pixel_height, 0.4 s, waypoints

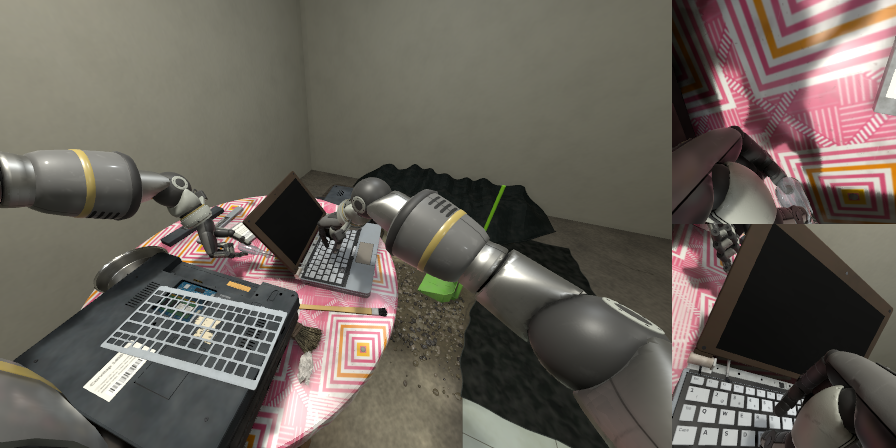R -13 386 404, 0 100 0, -70 0 71, 7, tips 13 25 105, 13 53 106, 6 37 62, -8 34 55, -18 33 50. L -230 396 408, 87 46 16, 32 -80 50, 7, tips 13 -25 104, 13 -51 105, 5 -38 52, -9 -36 47, -18 -35 43. Camera 461, 0 61 79, 100 0 0

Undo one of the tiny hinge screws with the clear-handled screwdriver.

R330246075500500500499t500501500i500500500m500500500l500500500 L244246065500500500493t502476490i505524489m500500500r500501500l501501501
